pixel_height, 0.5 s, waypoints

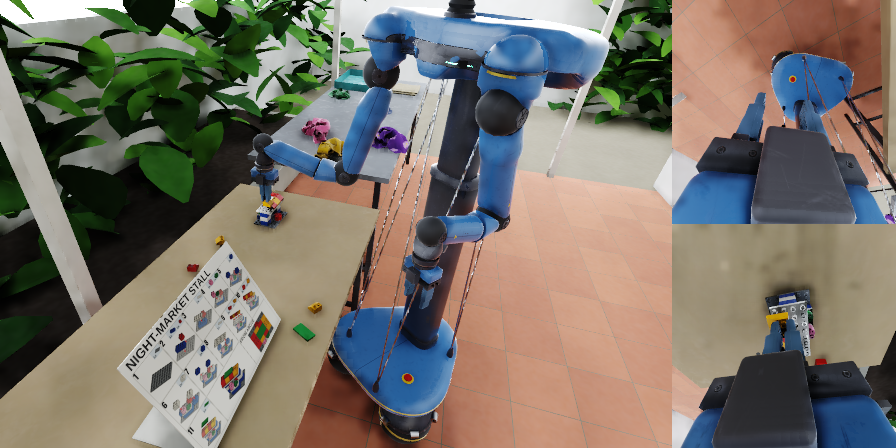R -239 766 1332, 0 100 -1, -95 0 30, 9. L 262 752 788, 0 100 0, -58 0 82, 50. Base. Camera 898, 3 55 83, 100 -5 0

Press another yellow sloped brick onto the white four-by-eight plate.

R265199121500500500491 L415296145500500500500 B500500500
